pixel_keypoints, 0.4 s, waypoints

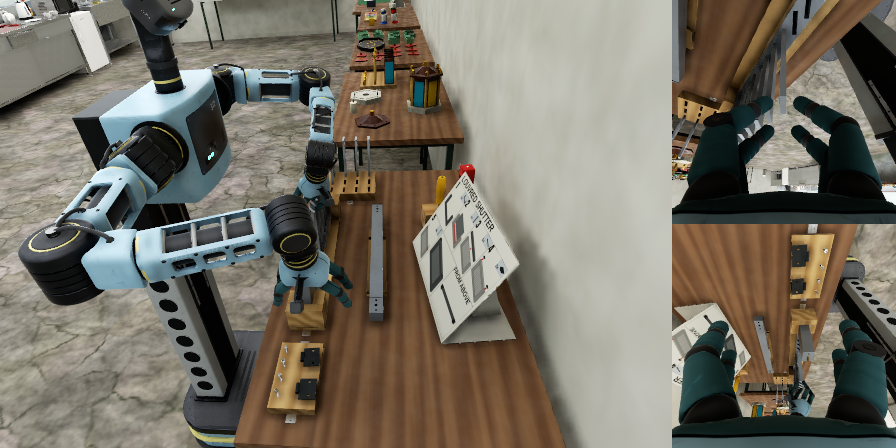R -44 129 768, 10 58 81, -99 0 12, 112, tips 19 -66 131, 19 66 131, -19 66 131, -19 -66 131. L -75 -59 1202, -16 52 84, -84 37 -39, 20, tips 19 17 131, 19 -19 131, -19 -19 131, -19 16 131. Base. Camera 892, -8 -81 -59

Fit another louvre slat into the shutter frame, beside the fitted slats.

R465551501511601500442600500 L481382594473420592488416587t500504500i500497500m500496500r500506500 B500500500
